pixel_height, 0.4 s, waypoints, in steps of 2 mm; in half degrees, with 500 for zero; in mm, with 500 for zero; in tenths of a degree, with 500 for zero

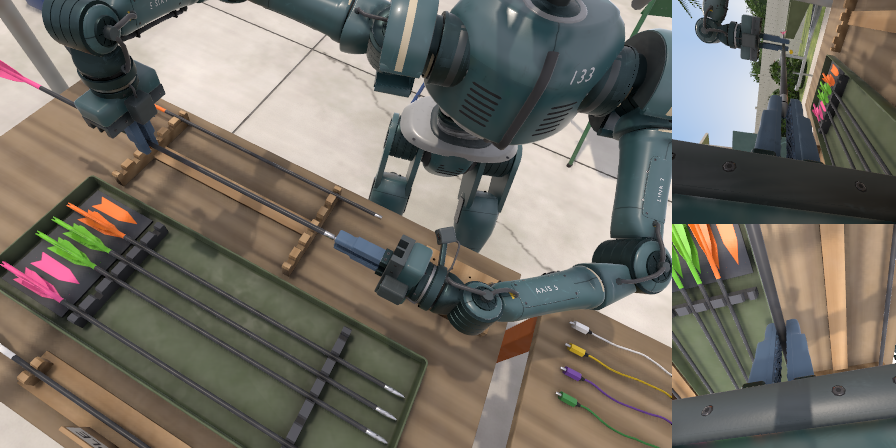R -276 500 426, 1 100 0, 46 0 89, 7. L 56 496 252, -89 0 47, -3 100 -5, 7. Base. Camera 1517, 8 87 49, 100 -9 0

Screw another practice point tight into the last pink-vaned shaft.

R146142509500500500493 L342241511404500552493 B500500500
